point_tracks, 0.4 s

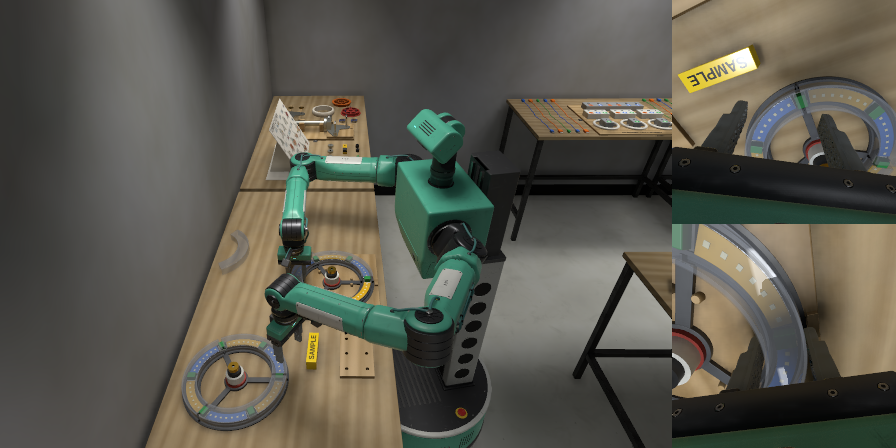R -138 182 1568, 1 78 62, -100 -1 3, 41. L -128 337 1215, 0 81 58, -53 49 -69, 73. Base. Camera 1104, -1 -82 -58
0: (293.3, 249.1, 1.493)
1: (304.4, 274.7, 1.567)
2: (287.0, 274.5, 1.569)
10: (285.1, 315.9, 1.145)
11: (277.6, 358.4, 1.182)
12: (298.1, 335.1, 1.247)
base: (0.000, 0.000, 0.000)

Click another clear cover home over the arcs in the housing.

0: (293.7, 249.1, 1.500)
1: (303.1, 275.6, 1.570)
2: (288.5, 275.5, 1.571)
10: (285.1, 315.8, 1.145)
11: (277.6, 358.4, 1.182)
12: (298.2, 335.0, 1.247)
